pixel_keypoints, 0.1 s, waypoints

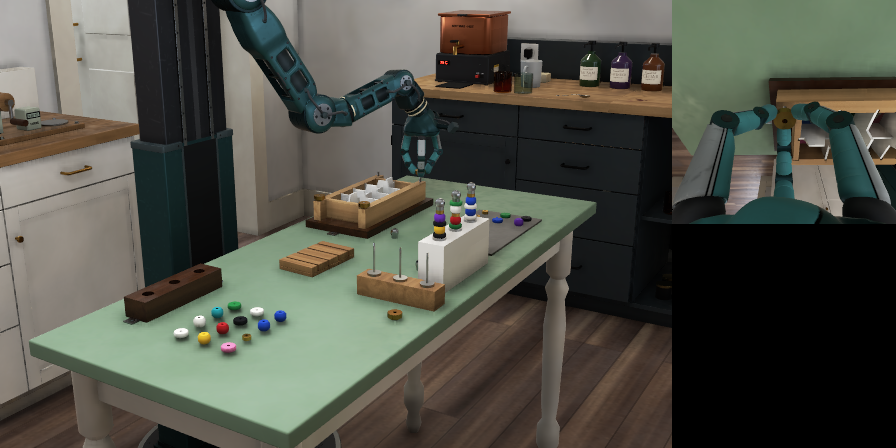R 222 -143 2240, 1 95 30, -90 14 -40, 21, tips 0 -18 152, 16 9 152, -17 10 152. Base. Camera 644, -2 -95 -30

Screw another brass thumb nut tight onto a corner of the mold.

R584351500588418499579420502t500507497i490496496m510493495 B500500500
